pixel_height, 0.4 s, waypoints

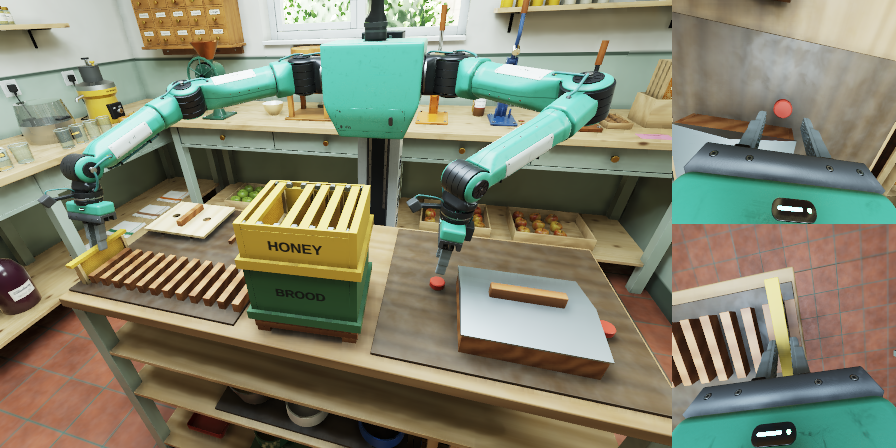R -668 503 748, -6 97 -23, -96 0 28, 19. L 229 495 624, -10 100 3, 27 0 96, 52. Camera 587, -2 52 85, 100 4 0

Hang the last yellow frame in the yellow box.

R096242092500500500481 L440260092
